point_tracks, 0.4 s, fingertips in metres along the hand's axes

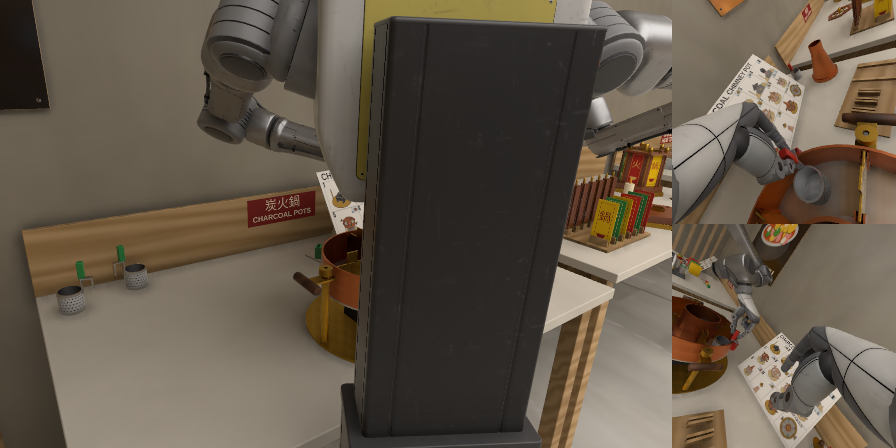R 428 -147 1205, -45 81 38, -87 -49 0, 21, tips 14 25 134, 16 78 136, 7 47 80, -11 43 72. L 138 -19 1144, -1 94 34, -16 33 -93, 4, tips 16 -37 134, 18 -65 136, 7 -49 68, -12 -46 60. Base. Camera 577, 3 -94 -34
0: (531.3, 123.7, 1.160)
1: (509.7, 169.3, 1.205)
2: (495.6, 161.5, 1.205)
3 thumb: (0.014, 0.025, 0.134)
4 index: (0.016, 0.078, 0.136)
5 middle: (0.007, 0.047, 0.080)
6 ring: (-0.011, 0.043, 0.072)
10: (394.4, 166.5, 1.104)
11: (391.5, 216.7, 1.133)
12: (392.0, 213.6, 1.155)
13 thumb: (0.016, -0.037, 0.134)
14 index: (0.018, -0.065, 0.136)
15 middle: (0.007, -0.049, 0.068)
16 ring: (-0.012, -0.046, 0.060)
base: (0.000, 0.000, 0.000)

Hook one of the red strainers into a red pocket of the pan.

0: (531.2, 123.6, 1.160)
1: (509.6, 169.2, 1.205)
2: (495.7, 161.4, 1.205)
4 index: (0.017, 0.077, 0.135)
5 middle: (0.006, 0.048, 0.080)
6 ring: (-0.010, 0.043, 0.071)
10: (395.1, 157.9, 1.097)
11: (392.1, 209.0, 1.123)
12: (392.8, 205.3, 1.151)
13 thumb: (0.016, -0.033, 0.133)
14 index: (0.016, -0.070, 0.135)
16 ring: (-0.011, -0.046, 0.060)
